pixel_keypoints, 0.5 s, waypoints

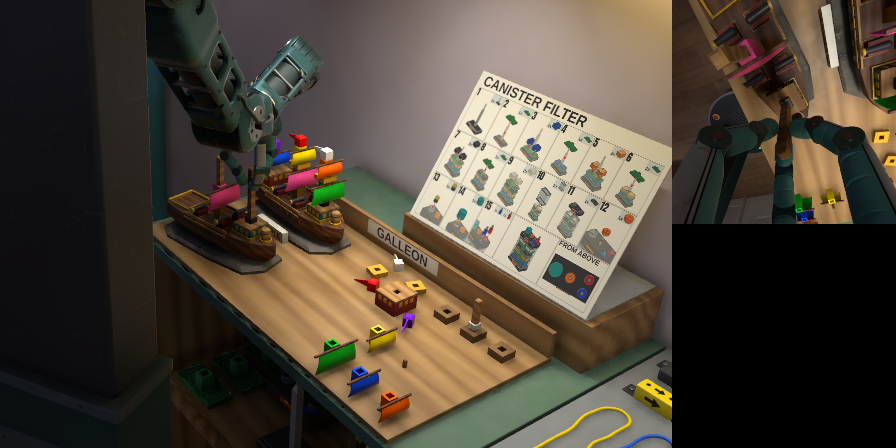R -152 -80 1652, -9 88 46, 98 16 -11, 13, tips 0 -15 152, 13 7 152, -12 7 152. Base. Camera 1705, 6 -88 -48

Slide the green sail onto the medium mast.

R423312472401401479441411474t500479500i519510500m481510500 B500500500
